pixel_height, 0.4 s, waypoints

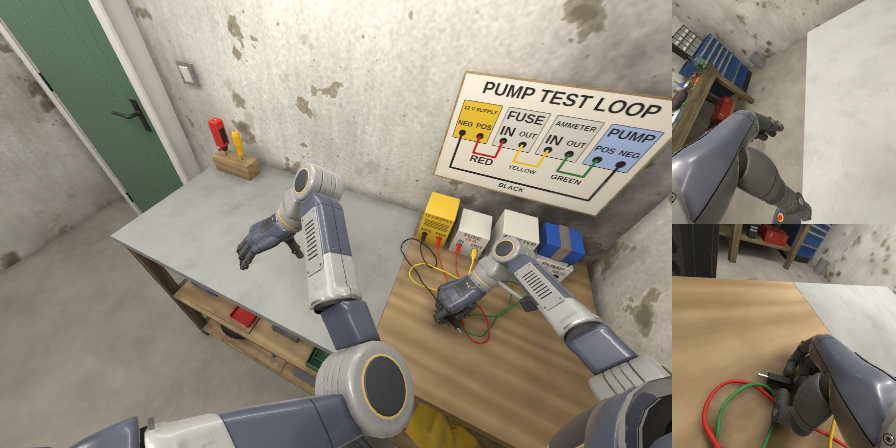R 304 689 307, 4 99 -13, -98 1 -20, 9, tips 15 30 106, 18 64 108, 6 43 74, -10 40 66, -22 39 59. L -144 490 376, 1 100 0, 100 -1 3, 96, tips 15 12 123, 21 -106 124, 4 -106 125, -13 -107 122, -28 -104 102. Base. Camera 686, 0 72 70, 100 0 0

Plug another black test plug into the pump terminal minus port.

R449321000500500500492t502505500i500495500m500500501r500500500l500500500 L273254197500500500500 B500500500
